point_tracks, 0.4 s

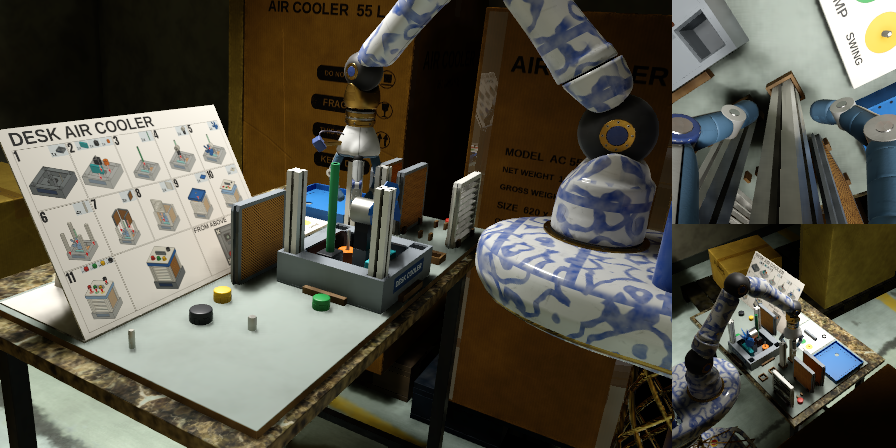R 38 -54 1215, -6 95 32, 2 -32 95, 47, tips 0 -32 146, 28 16 147, -26 15 147. Base. Camera 437, 6 -95 -32
0: (358.0, 138.3, 1.176)
1: (354.0, 201.2, 1.183)
2: (353.6, 192.2, 1.246)
3: (0.000, -0.032, 0.146)
4: (0.028, 0.016, 0.147)
5: (-0.026, 0.015, 0.147)
base: (0.000, 0.000, 0.000)

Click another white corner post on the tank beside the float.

0: (357.8, 144.2, 1.180)
1: (353.8, 205.7, 1.195)
2: (353.4, 198.6, 1.243)
3: (0.000, -0.023, 0.146)
4: (0.022, 0.012, 0.147)
5: (-0.018, 0.011, 0.147)
